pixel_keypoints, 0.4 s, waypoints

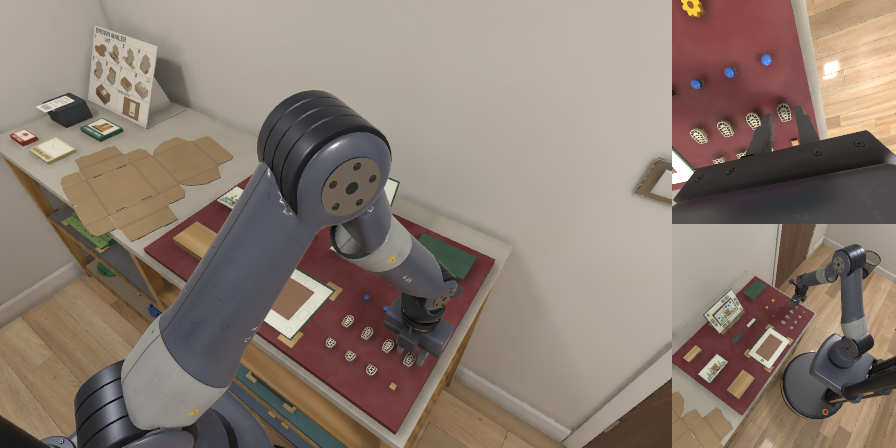R 147 251 762, 2 72 69, 80 40 -44, 32. Base. Camera 764, -1 -72 -69

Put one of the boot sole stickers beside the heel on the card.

R580647515 B500500500
